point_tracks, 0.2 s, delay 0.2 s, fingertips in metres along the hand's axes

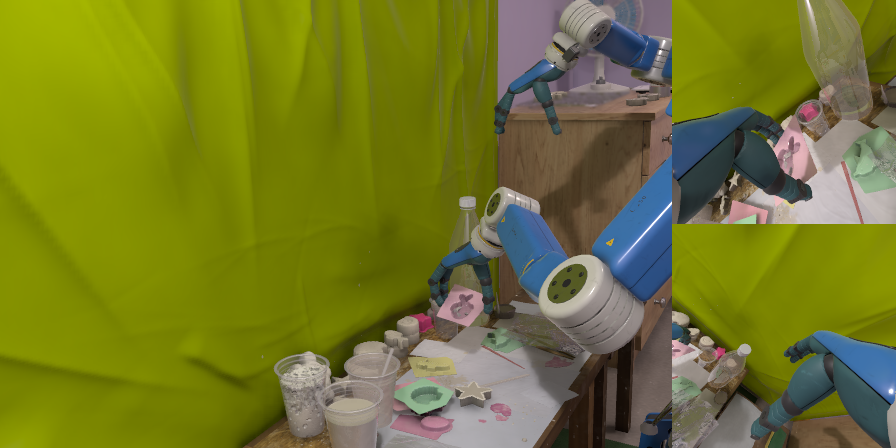R 384 -192 1386, 7 96 25, -82 -9 57, 96, tips 15 -12 123, 21 106 124, 4 106 125. L 242 147 1297, 9 95 31, 78 13 -61, 78, tips 15 0 125, 21 -93 125, 4 -92 125. Camera 593, -7 -97 -25
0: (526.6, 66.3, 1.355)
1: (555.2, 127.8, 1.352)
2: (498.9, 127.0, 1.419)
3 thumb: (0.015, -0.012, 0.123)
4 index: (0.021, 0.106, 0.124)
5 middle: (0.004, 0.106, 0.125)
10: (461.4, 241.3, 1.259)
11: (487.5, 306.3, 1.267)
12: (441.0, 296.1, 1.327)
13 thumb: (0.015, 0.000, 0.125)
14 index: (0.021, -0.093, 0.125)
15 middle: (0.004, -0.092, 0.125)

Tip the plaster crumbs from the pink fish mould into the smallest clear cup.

0: (526.5, 66.3, 1.355)
1: (555.2, 127.8, 1.352)
2: (498.9, 127.1, 1.419)
10: (443.8, 227.4, 1.273)
11: (473.5, 282.5, 1.309)
12: (431.6, 280.4, 1.345)
13 thumb: (0.015, -0.005, 0.125)
14 index: (0.021, -0.091, 0.125)
15 middle: (0.004, -0.091, 0.125)
